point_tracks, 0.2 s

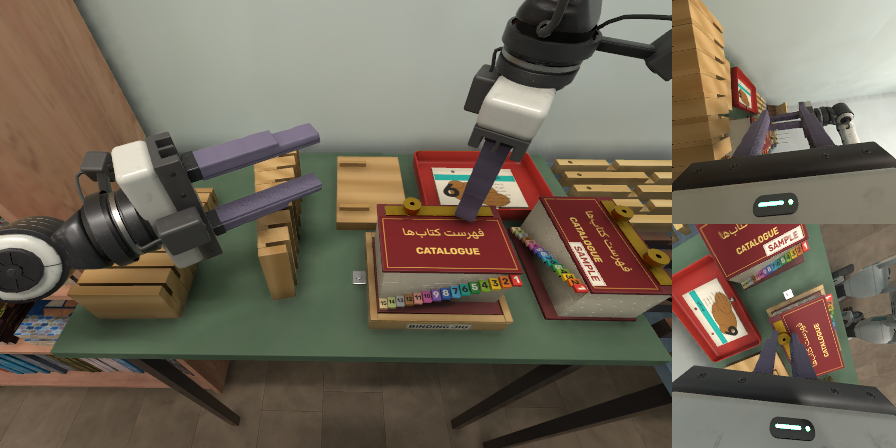R 174 -28 408, 0 64 77, -54 64 -54, 22. L -32 -69 351, 87 -38 32, 0 -64 -77, 56. Base. Head 0 50. Camera 420, 0 -64 -77
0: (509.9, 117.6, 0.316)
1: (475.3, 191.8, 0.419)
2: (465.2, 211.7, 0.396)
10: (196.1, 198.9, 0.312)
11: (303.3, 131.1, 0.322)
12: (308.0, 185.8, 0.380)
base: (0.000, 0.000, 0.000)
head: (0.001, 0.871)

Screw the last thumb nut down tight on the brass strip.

0: (510.0, 117.6, 0.316)
1: (477.5, 188.6, 0.423)
2: (462.9, 215.3, 0.392)
10: (195.5, 198.8, 0.313)
11: (302.7, 131.0, 0.321)
12: (307.6, 185.7, 0.379)
